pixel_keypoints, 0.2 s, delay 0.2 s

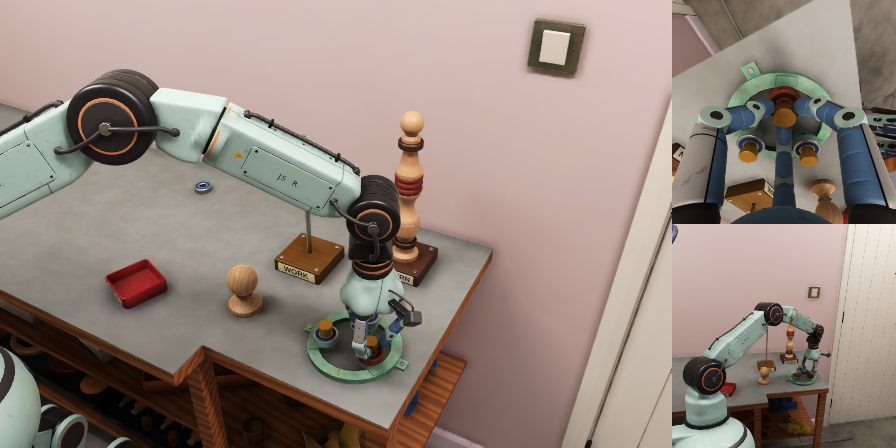R 56 186 976, 2 82 57, -99 8 -8, 24, tips 0 -20 146, 18 10 147, -16 9 147. Base. Camera 1496, -2 -82 -57

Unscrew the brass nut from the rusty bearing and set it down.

R535586499541669500526674499t500509497i489493495m511493494 B500500500
